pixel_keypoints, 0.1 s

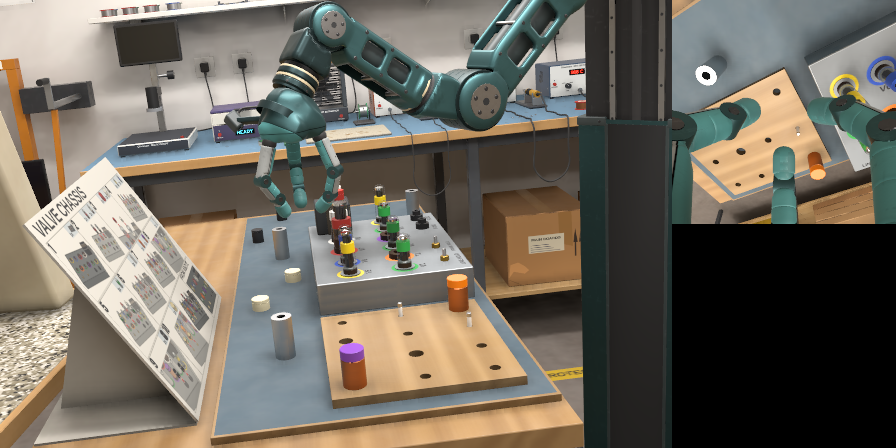R -48 -31 1094, 12 96 27, 79 -25 56, 41, tips 0 -29 152, 25 14 153, -25 14 153. Base. Camera 452, -10 -96 -26

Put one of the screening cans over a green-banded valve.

R438353458429494455467476461t500500500i500500500m500500500 B500500500
